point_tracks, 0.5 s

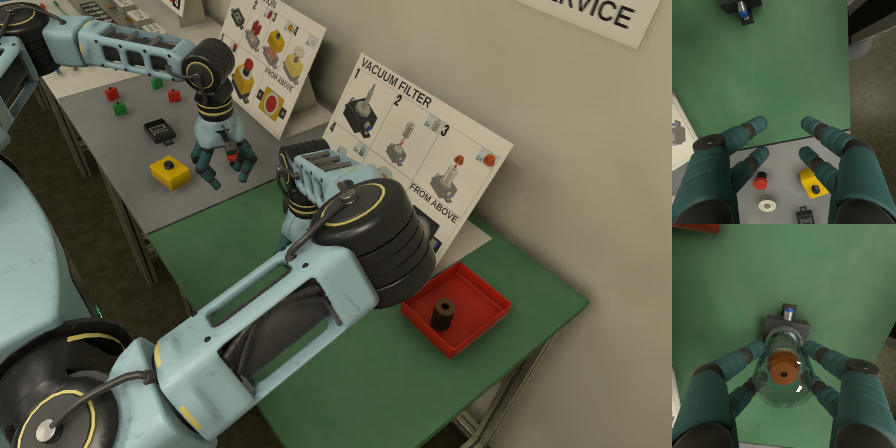R -49 68 877, -2 71 71, -68 51 -53, 37, tips 19 -27 131, 19 27 130, -19 27 131, -19 -26 130. L -209 -96 941, -3 71 70, -91 27 -31, 34, tips 19 25 131, 19 -25 131, -19 -25 131, -19 25 131. Base. Camera 762, 2 -71 -71
0: (306.5, 212.4, 0.792)
1: (318.9, 252.2, 0.892)
2: (296.0, 269.9, 0.862)
3: (0.019, -0.027, 0.131)
4: (0.019, 0.027, 0.130)
5: (-0.019, 0.027, 0.131)
6: (-0.019, -0.026, 0.130)
10: (216.8, 118.8, 0.857)
11: (211.7, 176.3, 0.932)
12: (239.5, 169.6, 0.949)
13: (0.019, 0.025, 0.131)
14: (0.019, -0.025, 0.131)
15: (-0.019, -0.025, 0.131)
16: (-0.019, 0.025, 0.131)
base: (0.000, 0.000, 0.000)

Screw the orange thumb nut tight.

0: (306.5, 212.8, 0.792)
1: (318.5, 265.8, 0.871)
2: (297.4, 257.3, 0.884)
3: (0.019, -0.016, 0.128)
4: (0.020, 0.007, 0.124)
5: (-0.018, 0.010, 0.126)
6: (-0.018, -0.010, 0.125)
10: (216.6, 118.8, 0.857)
11: (211.7, 176.3, 0.932)
12: (239.4, 169.5, 0.949)
13: (0.019, 0.026, 0.131)
14: (0.019, -0.026, 0.131)
15: (-0.019, -0.024, 0.131)
